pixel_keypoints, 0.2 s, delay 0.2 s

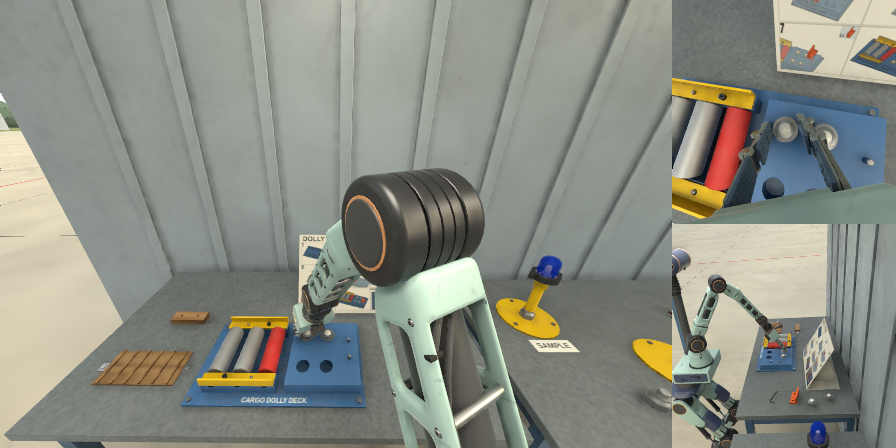R -91 331 709, -20 62 76, 91 -18 38, 44. Base. Camera 664, 0 -91 -41

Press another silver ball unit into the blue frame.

R477629453461655456483642463 B500500500
